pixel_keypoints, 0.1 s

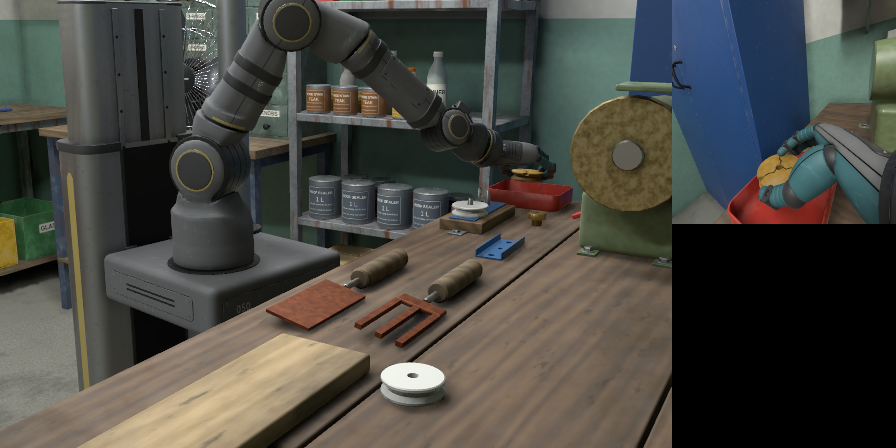R 341 -94 1414, 33 39 86, 94 -2 -35, 45, tips 13 11 104, 18 65 105, 3 71 105. Base. Camera 312, 0 -97 -25

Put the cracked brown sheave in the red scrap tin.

R679373500674422498702420502t500518498i499491499m501489498 B500500500
